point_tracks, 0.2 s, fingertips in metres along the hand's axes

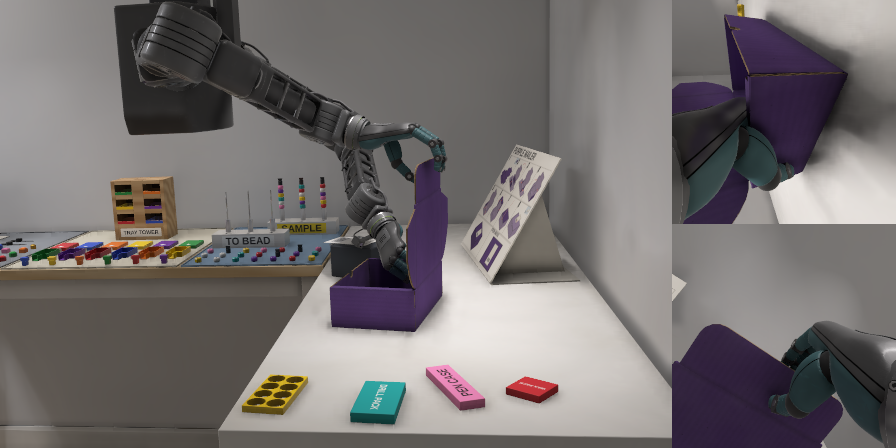R 170 -94 1395, 59 81 -6, 74 -56 -36, 32, tips 15 23 124, 21 70 125, 4 71 125, -12 71 122. L 180 118 1563, 78 62 -6, 28 -27 92, 4, tips 12 -33 123, 20 -52 124, 3 -52 124, -12 -51 121. Base. Camera 422, -5 -98 -17
0: (389.2, 118.8, 1.402)
1: (416.7, 179.8, 1.405)
2: (439.2, 162.9, 1.386)
3 thumb: (0.015, 0.023, 0.124)
4 index: (0.021, 0.070, 0.125)
5 middle: (0.004, 0.071, 0.125)
6 ring: (-0.012, 0.071, 0.122)
10: (377.0, 244.1, 1.570)
11: (423.9, 278.7, 1.574)
12: (421.9, 282.6, 1.552)
13 thumb: (0.012, -0.033, 0.123)
14 index: (0.020, -0.052, 0.124)
15 middle: (0.003, -0.052, 0.124)
16 ring: (-0.012, -0.051, 0.121)
base: (0.000, 0.000, 0.000)

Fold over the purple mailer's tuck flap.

0: (388.8, 118.9, 1.402)
1: (417.6, 178.8, 1.403)
2: (437.3, 164.2, 1.387)
3 thumb: (0.015, 0.028, 0.124)
4 index: (0.021, 0.065, 0.125)
5 middle: (0.004, 0.066, 0.125)
6 ring: (-0.012, 0.065, 0.122)
10: (376.5, 248.7, 1.572)
11: (423.2, 283.3, 1.576)
12: (421.6, 286.8, 1.557)
13 thumb: (0.019, -0.064, 0.109)
14 index: (0.019, -0.035, 0.116)
15 middle: (0.005, -0.044, 0.120)
16 ring: (-0.011, -0.048, 0.119)
